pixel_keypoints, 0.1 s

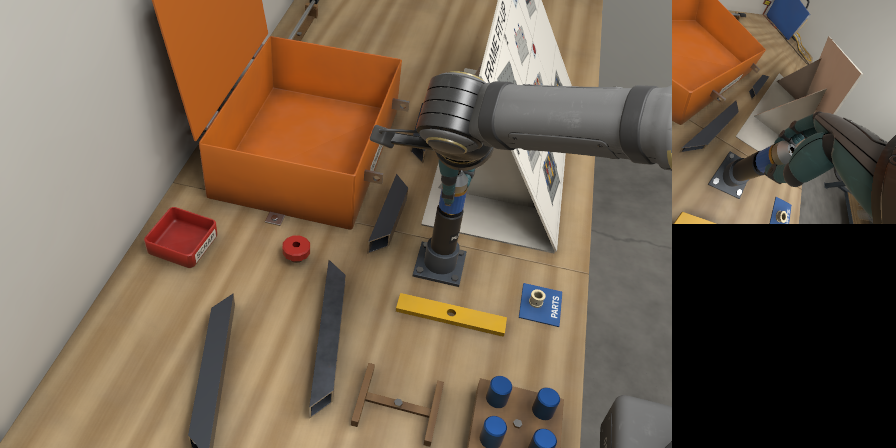R 147 -45 892, -2 70 71, 45 -63 63, 25, tips 13 21 104, 20 58 105, 5 58 105. Base. Camera 1608, 3 -70 -71

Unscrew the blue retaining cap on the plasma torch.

R632325499620455504615431495t501518495i498491498m500492497 B500500500
